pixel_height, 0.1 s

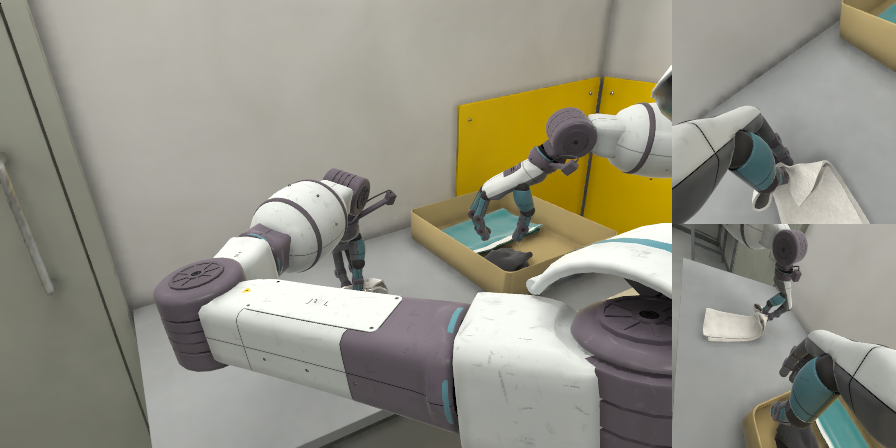R 325 523 969, 0 100 -1, -94 0 35, 46, tips 21 25 153, 30 91 155, 6 91 154. L -4 627 955, 16 93 -34, 39 -38 -84, 0, tips 13 -43 153, 29 -60 154, 5 -66 156. Base. Camera 704, -4 44 90, 100 8 0

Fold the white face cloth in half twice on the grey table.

R501231182500500500499t500499500i500500500m500500500 L359274120483500493500t512464486i499520490m501515492 B500500500
